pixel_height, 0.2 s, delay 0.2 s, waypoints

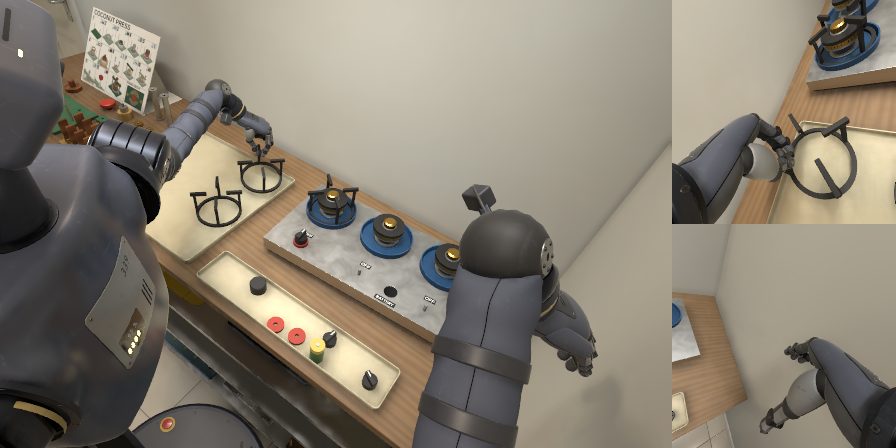R 271 439 244, 0 100 0, 100 0 6, 96, tips 15 -12 123, 21 106 124, 4 106 125, -13 107 122, -28 104 102. L -177 754 1056, 1 100 0, -98 1 -19, 1, tips 16 -39 124, 24 -56 125, 6 -55 125, -10 -41 57, -22 -41 51. Base. Camera 871, 6 71 70, 100 -9 0

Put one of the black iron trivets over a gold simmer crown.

R518344433500500500500 L263132196499500501499t506455470i495523488m498522486r500498499l500500499 B500500500
